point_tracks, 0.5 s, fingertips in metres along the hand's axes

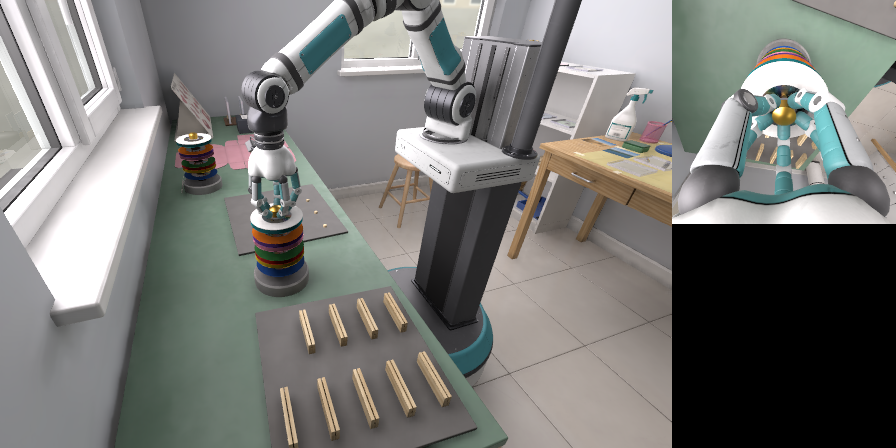R -138 -37 779, -2 84 54, 95 18 -24, 27, tips 0 -20 147, 20 -6 148, 12 18 147, -13 17 147, -21 -7 147. Base. Camera 606, 2 -84 -54
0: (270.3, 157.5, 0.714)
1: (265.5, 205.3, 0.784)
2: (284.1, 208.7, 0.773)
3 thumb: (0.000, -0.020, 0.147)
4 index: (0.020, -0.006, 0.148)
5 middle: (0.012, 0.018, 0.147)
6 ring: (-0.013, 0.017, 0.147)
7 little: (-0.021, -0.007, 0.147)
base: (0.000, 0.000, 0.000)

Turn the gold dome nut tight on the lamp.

0: (269.8, 157.5, 0.714)
1: (268.7, 206.1, 0.782)
2: (280.0, 208.2, 0.775)
3 thumb: (0.000, -0.009, 0.142)
4 index: (0.002, 0.000, 0.137)
5 middle: (0.003, 0.003, 0.138)
6 ring: (-0.003, 0.003, 0.138)
7 little: (-0.006, -0.001, 0.138)
